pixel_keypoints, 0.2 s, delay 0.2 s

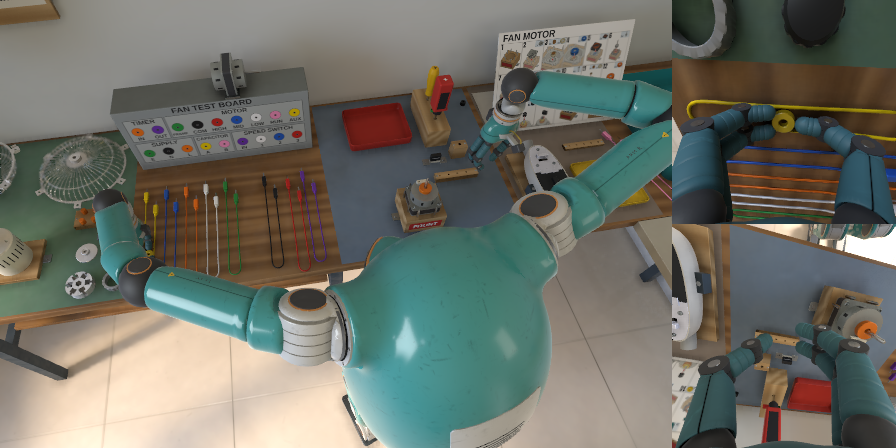R 380 -164 1111, 0 52 85, -91 35 -22, 25, tips 0 -22 145, 12 20 147, -12 20 147. L -511 86 1206, 3 56 83, -15 -82 56, 19, tips 0 20 129, 12 -16 131, -12 -16 131. Base. Camera 1068, -1 -52 -85

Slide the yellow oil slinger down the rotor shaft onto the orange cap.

R663352500654399499642405500t500500500i500500499m500500499 L296511501315541499314555502t500502501i500506500m500506500 B500500500
